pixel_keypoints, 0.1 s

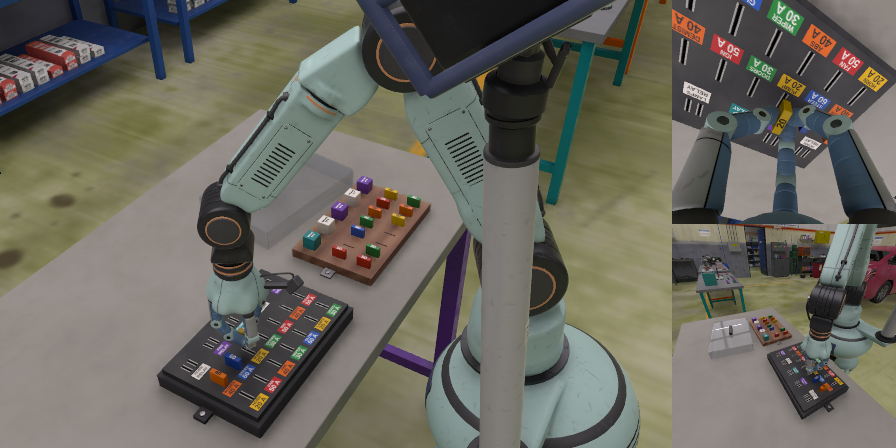R -150 184 1105, 2 78 62, -51 54 -67, 2, tips 0 -13 144, 7 5 144, -3 5 144. Base. Camera 904, 0 -79 -62

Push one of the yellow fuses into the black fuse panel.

R400588504420649516395689489t500535472i463477456m537475452 B500500500
